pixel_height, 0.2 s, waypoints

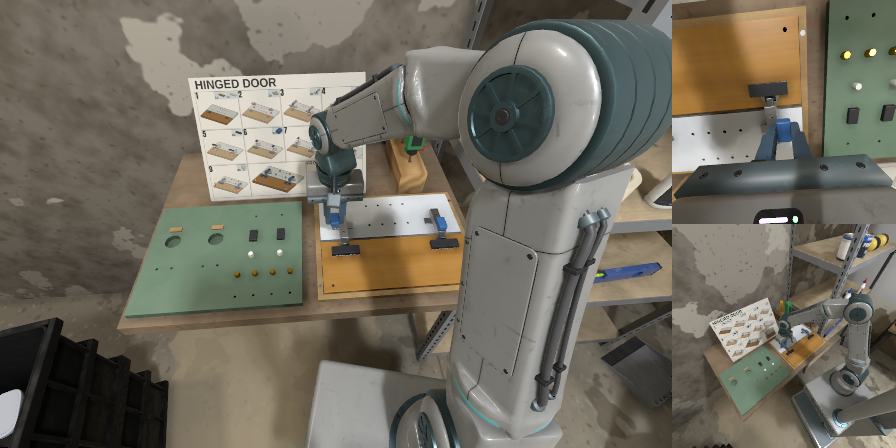R -3 519 449, 0 100 0, -100 0 -8, 19. Base. Camera 587, 0 77 64, 100 0 0

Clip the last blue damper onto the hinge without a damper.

R343220062500500500481
